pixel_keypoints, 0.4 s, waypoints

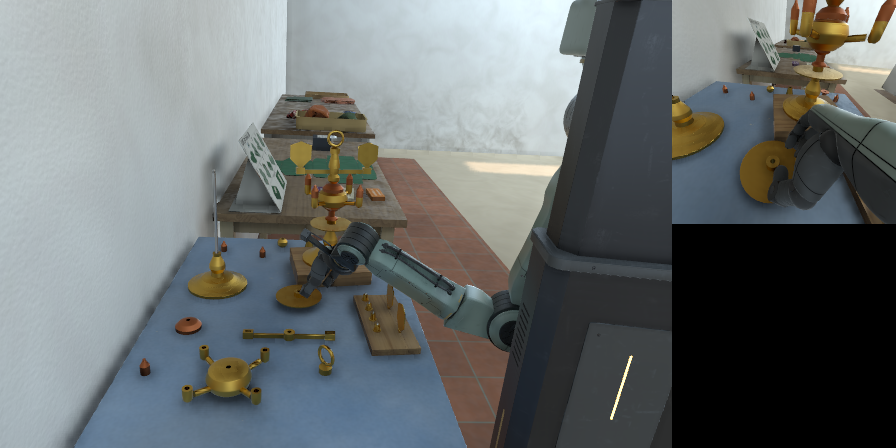R -72 155 1183, -54 74 40, 18 -36 91, 19, tips 22 30 129, 23 83 130, 8 52 90, -13 48 79. Base. Camera 602, 5 -94 -35

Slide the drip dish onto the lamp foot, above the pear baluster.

R486549509459606509463595508t500500500i500500500m500500499r500500500 B500500500
